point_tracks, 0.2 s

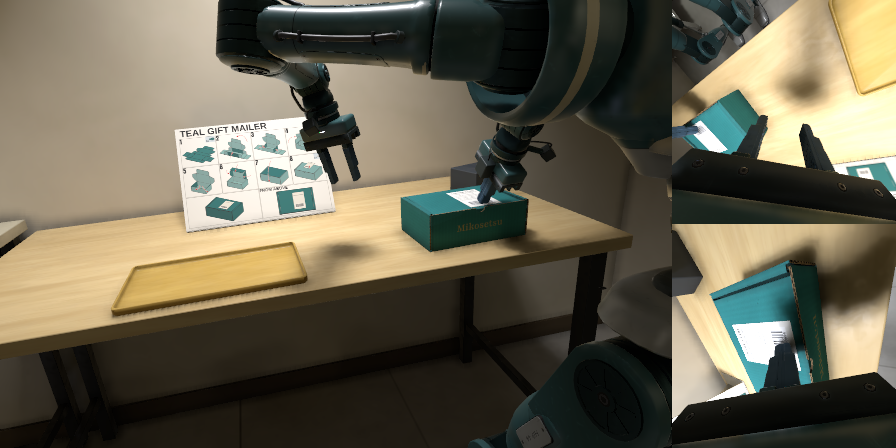R 328 -59 947, -8 64 76, 24 75 -61, 0. L 18 -102 909, 32 87 37, -83 7 56, 45. Base. Camera 380, -8 -94 -33
0: (503.5, 154.8, 0.856)
1: (481.0, 193.0, 0.953)
2: (485.2, 199.4, 0.941)
10: (324.5, 120.9, 0.864)
11: (330.7, 176.9, 0.927)
12: (356.5, 172.9, 0.891)
base: (0.000, 0.000, 0.000)

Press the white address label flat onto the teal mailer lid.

0: (503.4, 156.7, 0.857)
1: (481.0, 194.7, 0.954)
2: (485.1, 201.1, 0.942)
10: (324.7, 120.9, 0.864)
11: (330.8, 176.9, 0.927)
12: (356.6, 172.9, 0.891)
